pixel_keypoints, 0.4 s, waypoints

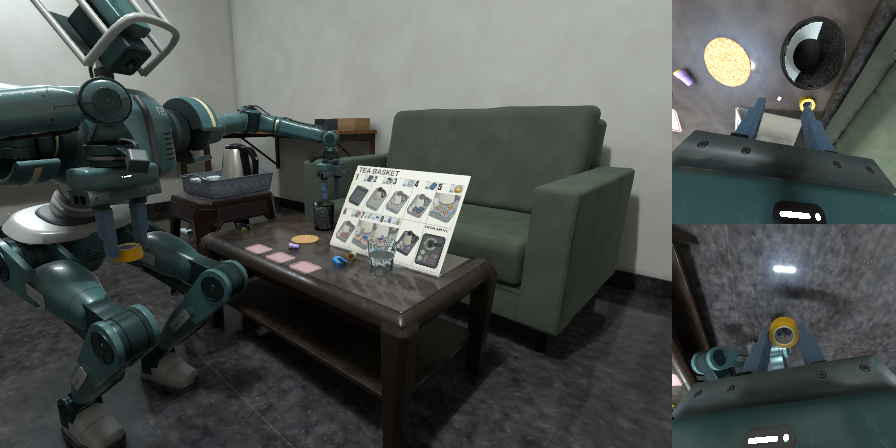R -320 32 575, 1 96 26, -46 24 -86, 37. L -19 -109 1416, 0 97 26, 69 -19 70, 51. Base. Camera 817, -1 -96 -26

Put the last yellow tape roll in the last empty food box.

R279412500307523497276538503 L515441527520485526509489527 B500500500
